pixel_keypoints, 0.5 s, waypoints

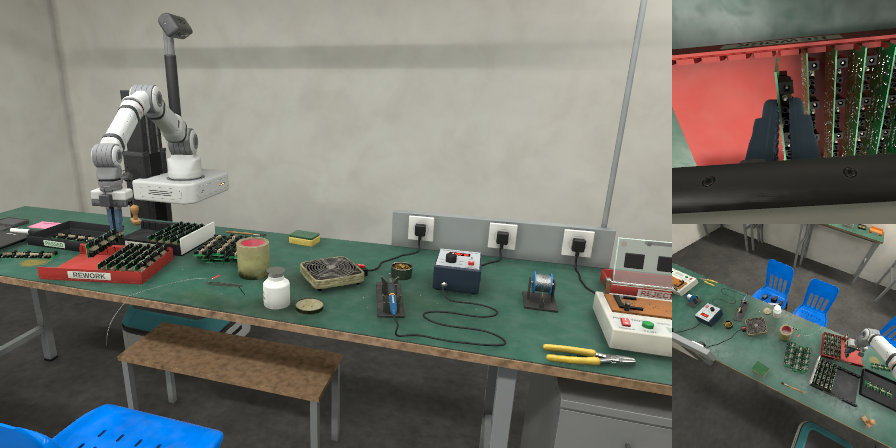R -684 11 1499, 0 96 29, 99 4 -11, 8. Base. Camera 569, 0 -95 -30

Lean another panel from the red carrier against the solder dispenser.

R283408531285462531290463530
